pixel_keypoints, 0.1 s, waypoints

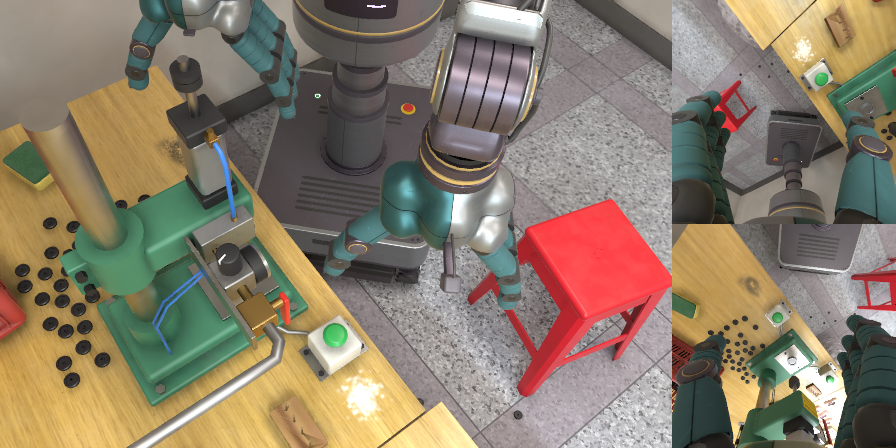R -188 -221 937, -4 49 87, 100 7 1, 202, tips 0 -119 232, 37 116 235, 0 116 235, -37 116 235. L 118 59 833, -3 52 85, -100 -6 0, 202, tips 0 120 232, 37 -117 234, 0 -117 234, -37 -117 234. Camera 1727, 3 -54 -84

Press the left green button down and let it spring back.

R400224540340299537476317533t500500500 L595515529503573526660591523
